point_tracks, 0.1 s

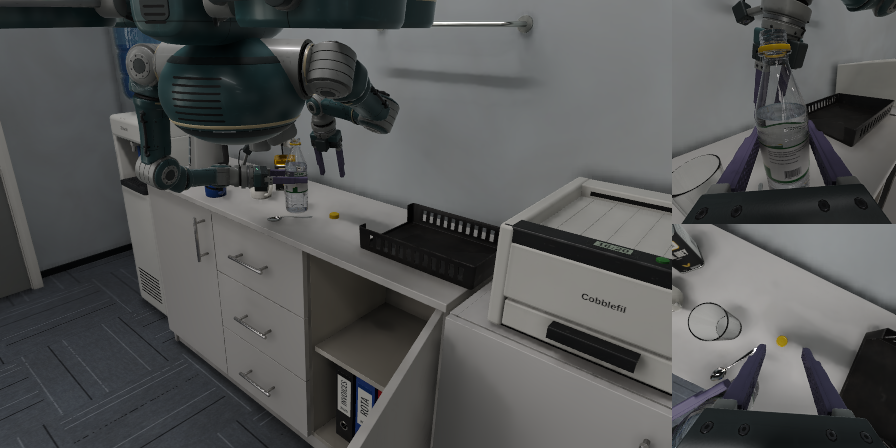R -11 -156 1435, 14 73 67, 92 14 -35, 52. L -99 -137 1388, 98 -1 22, 21 37 -90, 59. Camera 1357, 0 -92 -38
0: (325.0, 136.3, 1.355)
1: (320.2, 169.4, 1.448)
2: (342.5, 171.9, 1.422)
10: (258.6, 175.3, 1.363)
11: (302.7, 179.6, 1.353)
12: (298.8, 171.8, 1.424)

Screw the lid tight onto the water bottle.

0: (325.3, 153.5, 1.377)
1: (320.4, 185.0, 1.469)
2: (342.4, 187.8, 1.444)
10: (251.6, 171.9, 1.370)
11: (295.4, 176.0, 1.361)
12: (292.0, 168.5, 1.431)
